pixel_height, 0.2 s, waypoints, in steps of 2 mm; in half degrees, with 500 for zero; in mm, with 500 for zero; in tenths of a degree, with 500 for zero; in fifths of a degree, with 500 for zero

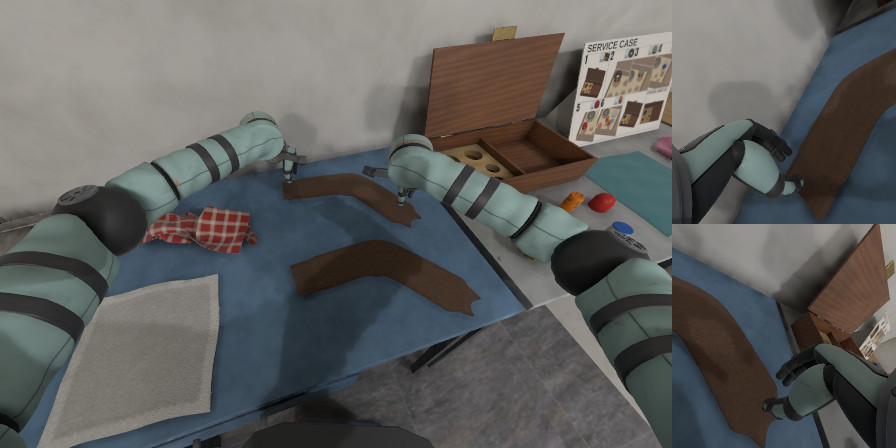R 168 451 457, 0 100 0, 51 0 86, 28, tips 13 19 105, 18 60 105, 4 59 105. L -125 452 547, 0 100 0, -11 0 -99, 28, tips 12 -19 104, 17 -59 105, 4 -60 105. Base. Head 2 38. Camera 1286, -1 77 64, 100 1 0

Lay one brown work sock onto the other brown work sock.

R401203405500500500499t500500500i500500500m500499500 L292181405500500500501t500500500i500500500m500500500 B500500500 E500500
